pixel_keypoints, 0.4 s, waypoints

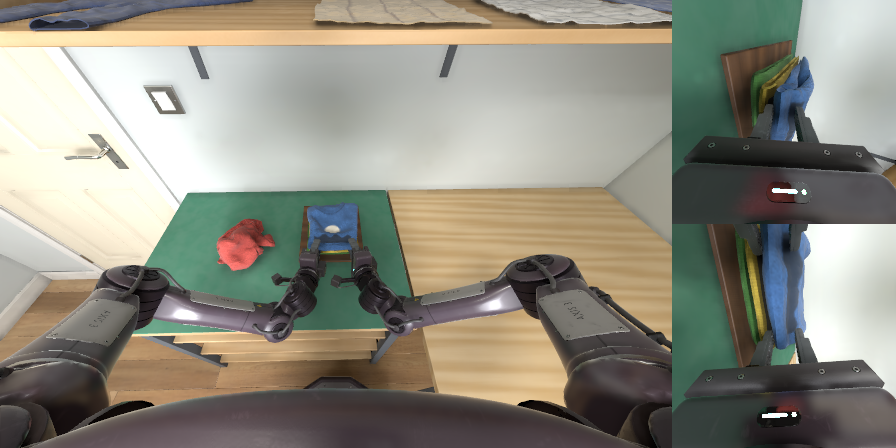R 53 74 741, -22 -53 82, -1 -84 -55, 31. L -62 78 738, 13 -54 83, -1 -84 -54, 31. Base. Head 0 50. Camera 1488, 0 -64 -77

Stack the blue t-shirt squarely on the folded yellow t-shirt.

R529585425517560444517539452 L470588424479540451480561443 B500500500
